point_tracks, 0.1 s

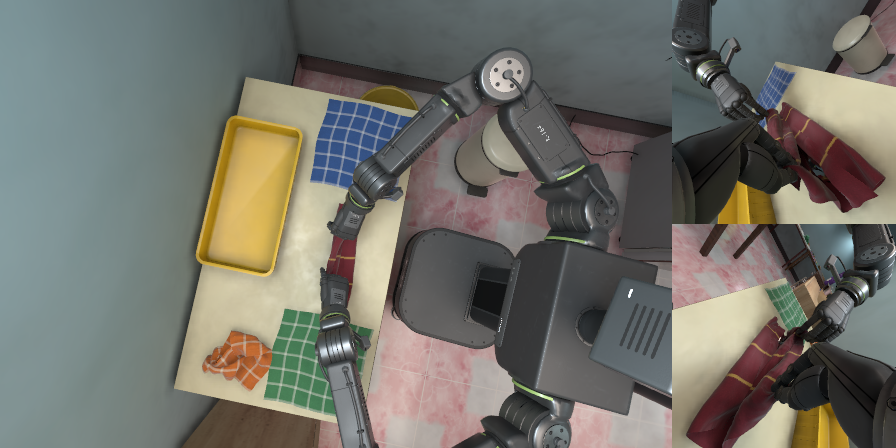R 17 6 920, -30 1 95, -23 97 -8, 0, tips 11 38 104, 18 41 105, 2 37 105, -11 38 102, -23 40 92. L -12 151 908, -30 0 96, -26 96 -8, 0, tips 12 -30 104, 18 -39 104, 2 -37 105, -11 -38 102, -23 -73 92. Base. Camera 995, 0 -8 -100
0: (359.1, 225.3, 0.806)
1: (342.6, 221.6, 0.921)
2: (340.8, 229.4, 0.919)
3: (0.011, 0.038, 0.104)
4: (0.018, 0.041, 0.105)
5: (0.002, 0.037, 0.105)
6: (-0.011, 0.038, 0.102)
7: (-0.023, 0.040, 0.092)
10: (346.0, 293.8, 0.794)
11: (329.0, 288.8, 0.908)
12: (331.1, 280.8, 0.909)
13: (0.012, -0.030, 0.104)
14: (0.018, -0.039, 0.104)
15: (0.002, -0.037, 0.105)
16: (-0.011, -0.038, 0.102)
17: (-0.023, -0.073, 0.092)
base: (0.000, 0.000, 0.000)

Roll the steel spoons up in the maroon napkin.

0: (373.9, 229.6, 0.824)
1: (352.2, 224.1, 0.936)
2: (350.4, 231.9, 0.935)
3: (0.017, 0.065, 0.089)
4: (0.015, 0.023, 0.096)
5: (0.004, 0.031, 0.100)
6: (-0.011, 0.039, 0.102)
10: (361.8, 297.6, 0.812)
11: (339.3, 291.5, 0.923)
12: (341.4, 283.4, 0.924)
13: (0.016, -0.059, 0.090)
14: (0.015, -0.023, 0.097)
15: (0.005, -0.029, 0.101)
17: (-0.023, -0.072, 0.092)
